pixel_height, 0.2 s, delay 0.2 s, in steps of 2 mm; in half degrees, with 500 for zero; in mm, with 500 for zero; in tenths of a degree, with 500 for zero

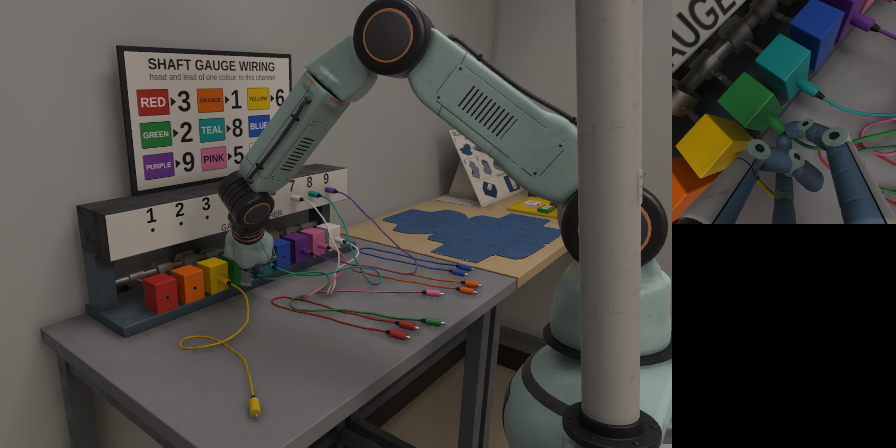R -175 388 1003, -10 77 63, 81 43 -39, 16, tips 0 28 99, 9 5 144, -8 5 144. Base. Camera 1295, 0 27 96, 100 -1 0

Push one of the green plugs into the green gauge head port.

R251272452500500500484t500500501i486494492m513495493
